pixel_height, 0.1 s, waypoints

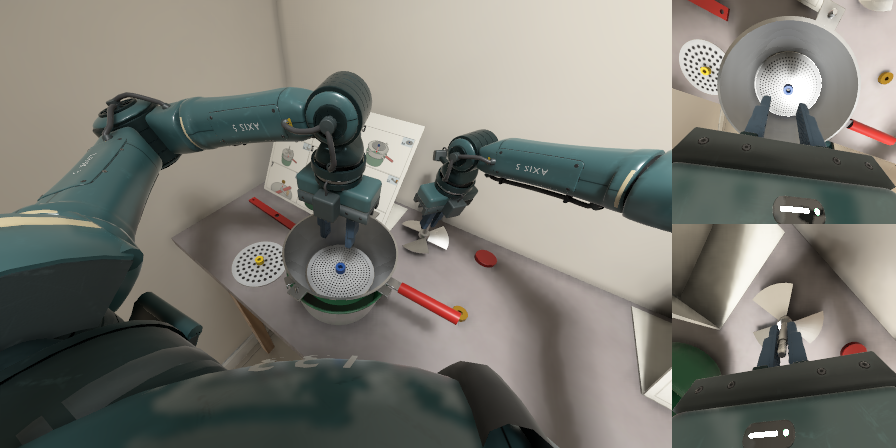R 224 408 416, -4 98 17, 96 -1 28, 11. L 3 305 280, 0 100 4, 88 2 -47, 37. Base. Camera 480, 0 71 71, 100 0 0

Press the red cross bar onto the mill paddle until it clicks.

R435211115499499501489 L323210201499478500508 B500500500
